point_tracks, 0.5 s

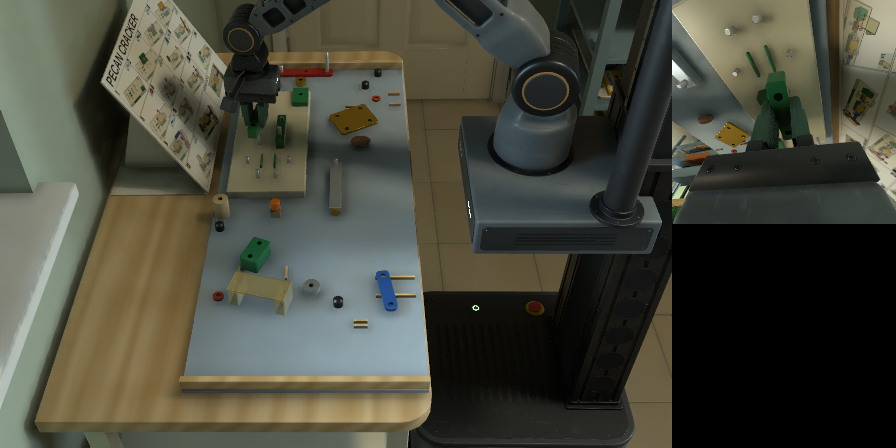R -155 -209 1522, 2 72 69, -99 -8 12, 17. Base. Camera 1025, -2 -72 -70
0: (248.9, 61.8, 1.439)
1: (264.6, 115.7, 1.520)
2: (245.8, 114.5, 1.525)
base: (0.000, 0.000, 0.000)

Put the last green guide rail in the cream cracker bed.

0: (251.4, 52.7, 1.478)
1: (262.3, 105.0, 1.562)
2: (252.0, 105.1, 1.562)
base: (0.000, 0.000, 0.001)
